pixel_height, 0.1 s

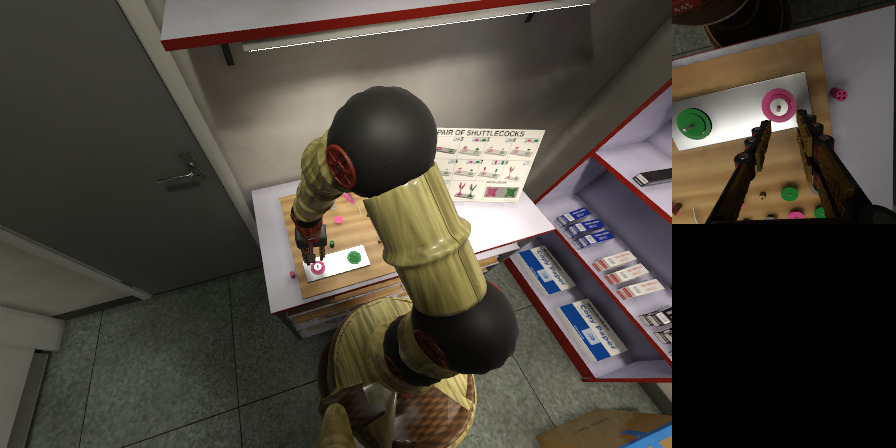R -73 821 369, 0 100 0, -99 0 -11, 34. Camera 902, 0 85 52, 100 0 0

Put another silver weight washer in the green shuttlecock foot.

R307243086500500500500
